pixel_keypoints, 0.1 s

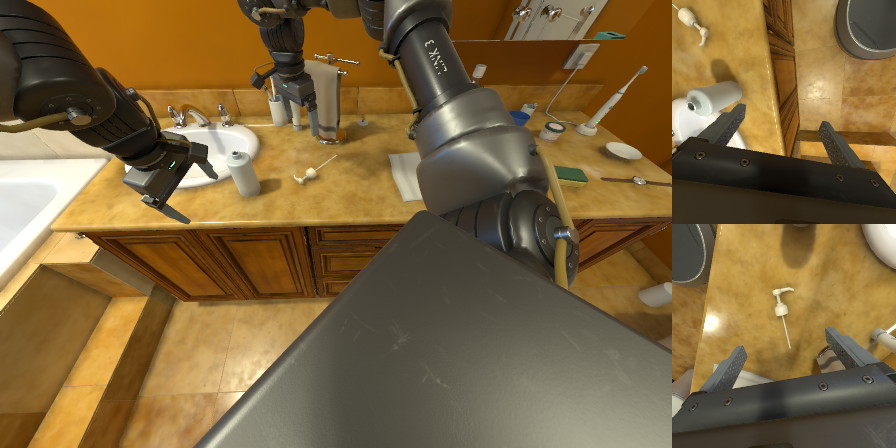R -98 -288 653, 7 56 82, -67 -58 45, 110. L -288 -59 480, 4 41 91, -31 87 -38, 102. Camera 543, 0 -61 -79

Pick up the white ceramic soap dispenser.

R455278500 L327409557369486584370409538
